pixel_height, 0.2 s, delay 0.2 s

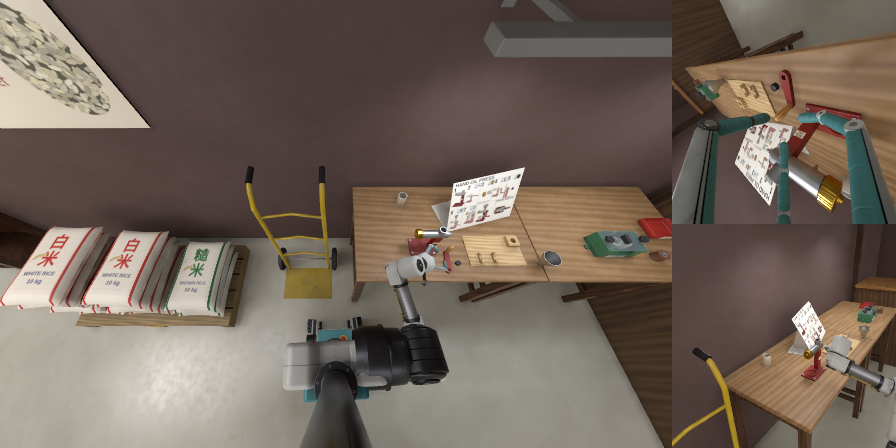R 478 1009 373, 67 65 35, -66 30 69, 50, tips 0 -31 200, 27 16 199, -27 16 199. Base. Camera 1166, 0 87 49, 100 0 0

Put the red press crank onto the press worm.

R450262139445445511501t500500500i500500500m500500500 B500500500
